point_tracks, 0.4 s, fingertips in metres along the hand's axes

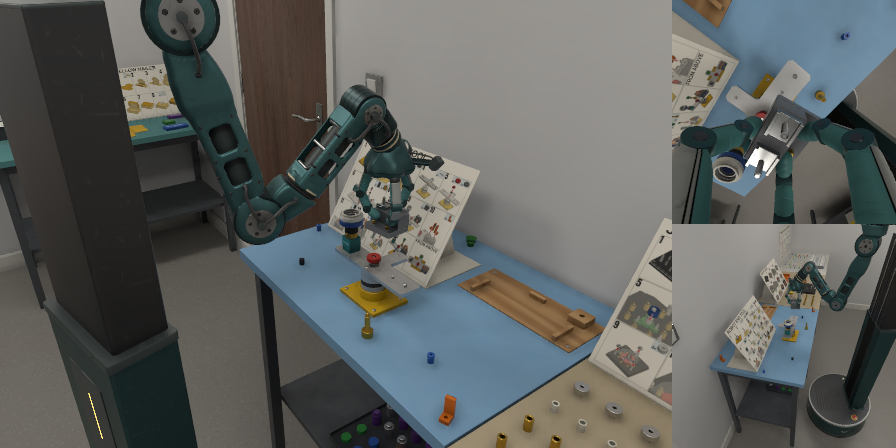R 103 -18 1043, 2 89 45, -75 31 -59, 36, tips 0 -33 153, 20 11 149, -19 11 150. Base. Camera 1529, -2 -90 -44
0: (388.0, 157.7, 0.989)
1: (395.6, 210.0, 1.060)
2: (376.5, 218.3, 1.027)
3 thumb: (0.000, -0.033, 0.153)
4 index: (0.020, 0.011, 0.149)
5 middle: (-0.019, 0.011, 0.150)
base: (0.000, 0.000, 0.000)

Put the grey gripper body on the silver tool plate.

0: (396.4, 201.6, 1.008)
1: (402.7, 252.1, 1.071)
2: (387.2, 258.0, 1.051)
3 thumb: (0.000, -0.011, 0.144)
4 index: (0.005, 0.003, 0.142)
5 middle: (-0.002, 0.001, 0.140)
